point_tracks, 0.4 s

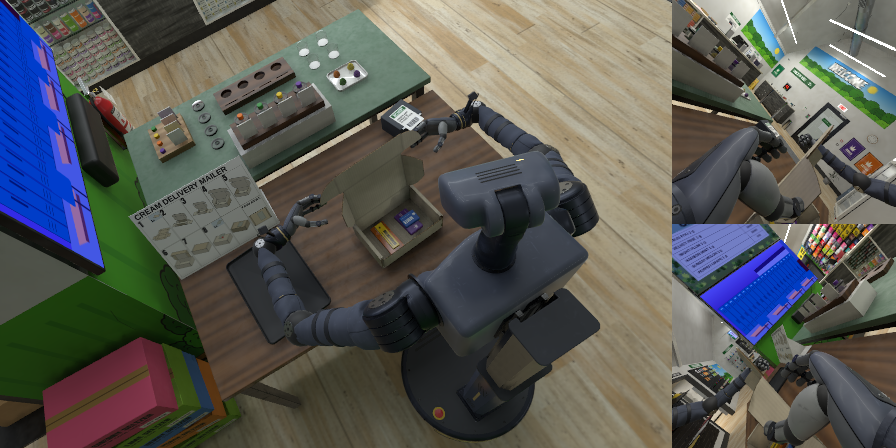R 290 -260 1350, -46 84 -30, -88 -37 30, 65, tips 15 7 124, 21 87 125, 4 87 125, -13 87 122, -27 89 109. L -41 -44 1306, 99 -10 -11, 5 91 -40, 65, tips 15 -7 124, 21 -87 126, 4 -87 125, -12 -87 122, -28 -89 109. Base. Camera 2111, -19 -47 -86
0: (437.6, 115.9, 1.386)
1: (435.9, 147.9, 1.338)
2: (411.4, 139.6, 1.363)
3: (0.015, 0.007, 0.124)
4: (0.021, 0.087, 0.125)
5: (0.004, 0.087, 0.125)
6: (-0.013, 0.087, 0.122)
7: (-0.027, 0.089, 0.109)
10: (285.3, 213.3, 1.319)
11: (322.7, 221.5, 1.289)
12: (321.7, 197.3, 1.323)
13: (0.015, -0.007, 0.124)
14: (0.021, -0.087, 0.126)
15: (0.004, -0.087, 0.125)
16: (-0.012, -0.087, 0.122)
17: (-0.028, -0.089, 0.109)
base: (0.000, 0.000, 0.000)

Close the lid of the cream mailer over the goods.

0: (429.9, 119.0, 1.386)
1: (430.0, 150.7, 1.335)
2: (405.3, 143.8, 1.360)
3: (0.015, 0.008, 0.124)
5: (0.004, 0.088, 0.125)
6: (-0.013, 0.083, 0.122)
7: (-0.027, 0.085, 0.109)
10: (291.2, 209.6, 1.321)
11: (328.2, 217.9, 1.289)
12: (328.0, 195.7, 1.322)
13: (0.015, -0.012, 0.124)
14: (0.021, -0.083, 0.126)
15: (0.004, -0.082, 0.125)
16: (-0.012, -0.082, 0.122)
17: (-0.028, -0.086, 0.109)
